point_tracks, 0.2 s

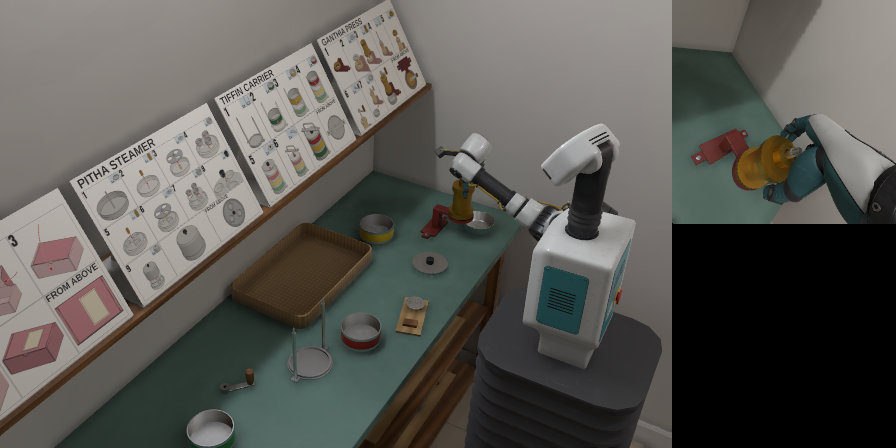R 406 -120 2399, 3 81 58, 11 -58 81, 78, tips 15 0 124, 24 93 126, 6 93 126, -10 40 60, -21 39 55. Base. Camera 1457, 0 -82 -57
0: (466.7, 151.8, 2.329)
1: (464.4, 193.5, 2.359)
2: (463.6, 176.6, 2.438)
3: (0.015, 0.000, 0.124)
4: (0.024, 0.093, 0.126)
5: (0.006, 0.093, 0.126)
6: (-0.010, 0.040, 0.060)
7: (-0.021, 0.039, 0.055)
base: (0.000, 0.000, 0.000)

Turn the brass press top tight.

0: (466.9, 151.8, 2.329)
1: (471.5, 192.7, 2.361)
2: (456.4, 177.3, 2.436)
5: (0.006, 0.093, 0.125)
6: (-0.010, 0.041, 0.064)
7: (-0.021, 0.039, 0.057)
